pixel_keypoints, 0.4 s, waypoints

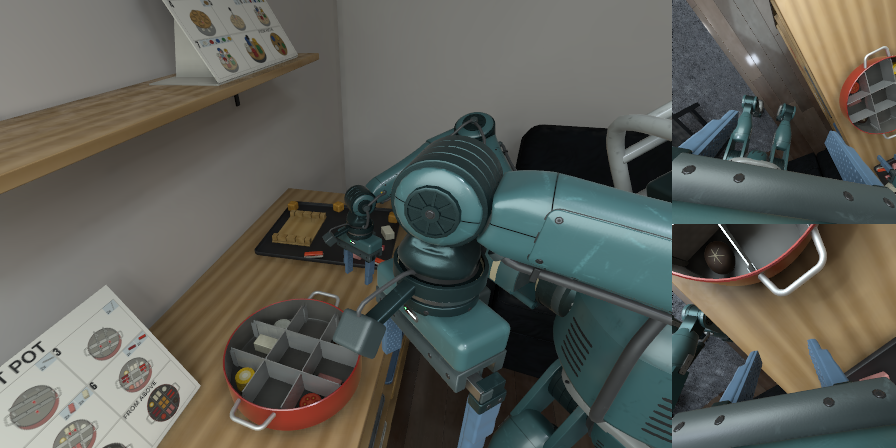R 59 129 961, 1 87 49, -69 -34 64, 59. L 87 155 358, 6 85 52, -44 -45 78, 110. Base. Camera 725, -6 -85 -52

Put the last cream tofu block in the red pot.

R536474630543537623528519626 L599597501
